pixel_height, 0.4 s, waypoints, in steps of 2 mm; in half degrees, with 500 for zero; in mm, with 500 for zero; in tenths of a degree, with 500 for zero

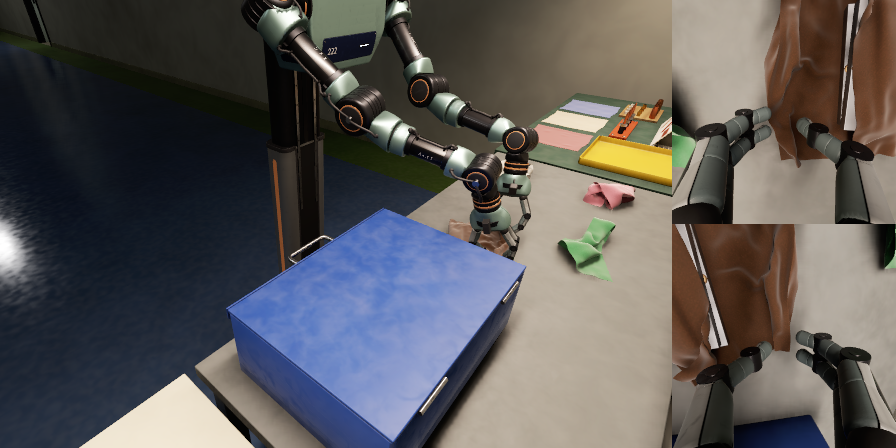R 398 588 783, 33 94 -2, 84 -30 -46, 26, tips 0 -22 146, 12 21 147, -12 21 147. L 471 587 918, -4 96 -28, -90 8 43, 27, tips 0 23 145, 12 -22 146, -12 -22 146. Base. Camera 1458, 0 54 84, 100 0 0

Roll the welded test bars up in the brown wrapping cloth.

R480242449515500511503t500499500i500502500m500502500 L496211450509505514503t500501500i500498500m500498500 B500500500
